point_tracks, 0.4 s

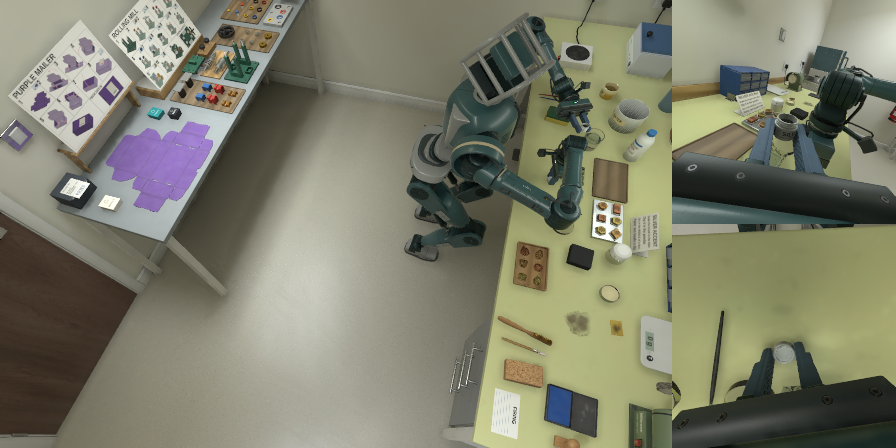R 857 -181 1571, 9 47 88, 14 -88 46, 28. L 923 -356 1475, 12 90 -42, -99 14 2, 24. Base. Camera 2184, -8 -47 -88
0: (563.2, 159.0, 1.466)
1: (551.2, 182.5, 1.561)
2: (549.9, 172.6, 1.582)
10: (570.3, 102.9, 1.525)
11: (576.2, 128.6, 1.475)
12: (588.1, 126.9, 1.474)
base: (0.000, 0.000, 0.000)

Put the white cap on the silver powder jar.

0: (565.0, 156.6, 1.453)
1: (552.4, 177.4, 1.554)
2: (551.7, 173.2, 1.563)
10: (570.3, 103.0, 1.525)
11: (579.4, 128.2, 1.475)
12: (584.8, 127.4, 1.475)
